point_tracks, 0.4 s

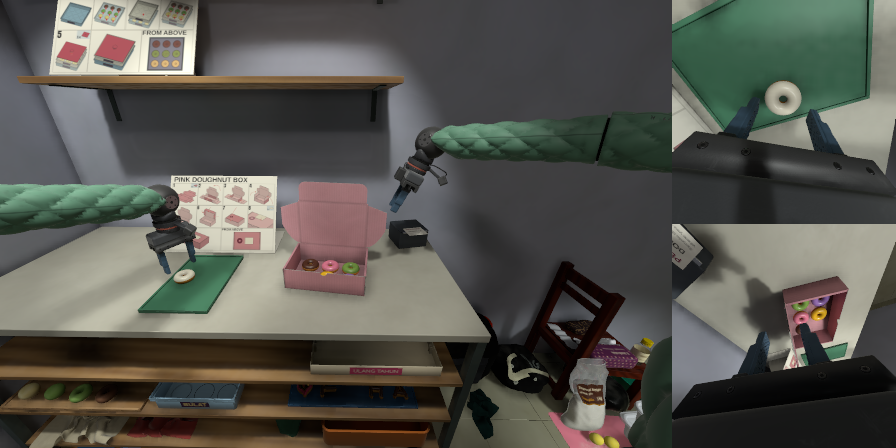R 185 -59 791, -41 82 41, -13 39 -91, 44. L -485 124 777, 0 91 42, -55 35 -76, 66. Base. Camera 508, 0 -91 -42
0: (413.6, 170.2, 0.741)
1: (392.5, 201.3, 0.820)
2: (394.1, 207.8, 0.762)
10: (168.6, 228.1, 0.727)
11: (164.4, 269.6, 0.745)
12: (192.9, 256.5, 0.810)
base: (0.000, 0.000, 0.000)

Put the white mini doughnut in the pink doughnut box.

0: (413.6, 170.3, 0.742)
1: (392.5, 201.3, 0.820)
2: (394.1, 207.8, 0.762)
10: (170.5, 234.0, 0.736)
11: (165.0, 275.5, 0.750)
12: (195.6, 260.9, 0.822)
